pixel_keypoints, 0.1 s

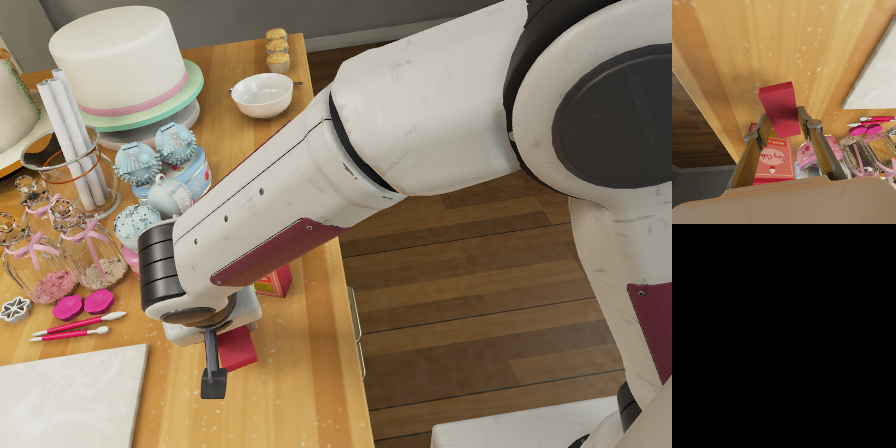R -147 143 664, -7 38 92, -93 32 -20, 45. Camera 624, -10 -71 -70

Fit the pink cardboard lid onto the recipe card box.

R382578480406603484369635473
